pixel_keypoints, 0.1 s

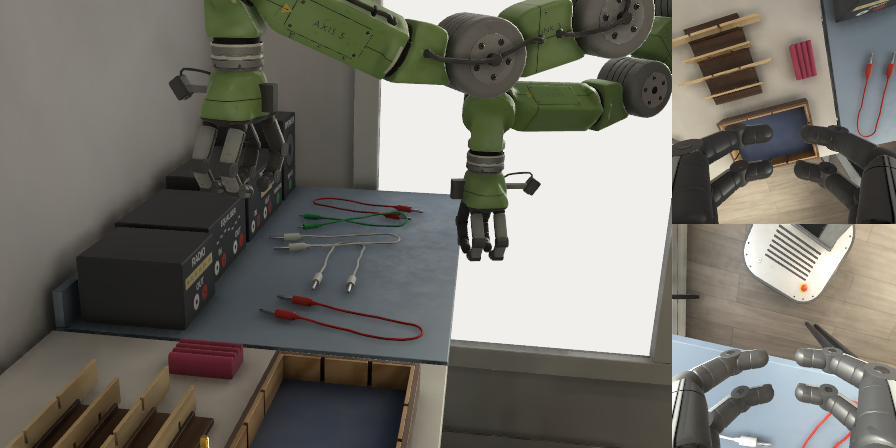R 236 56 1343, -1 95 31, 9 31 -95, 22, tips 18 -20 129, 18 18 129, -18 18 129, -18 -18 129. L -112 -34 964, -1 95 31, 44 -28 85, 23, tips 18 21 130, 18 -17 129, -18 -17 129, -18 18 129. Base. Camera 546, 1 -95 -31

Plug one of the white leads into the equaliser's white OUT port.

R646444500637541502644556498t500499501i500503501m500503501r500497501 L402304500416447502395462498t500499500i500497501m500497501r500503501
